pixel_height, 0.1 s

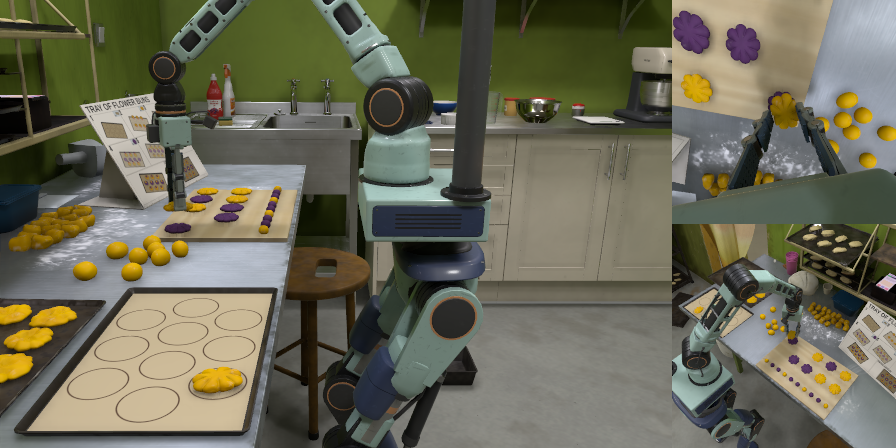R -350 331 1260, -1 100 0, 46 1 -89, 41. Base. Camera 419, 0 29 96, 100 -1 0

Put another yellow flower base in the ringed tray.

R171204089500502500499 B500500500
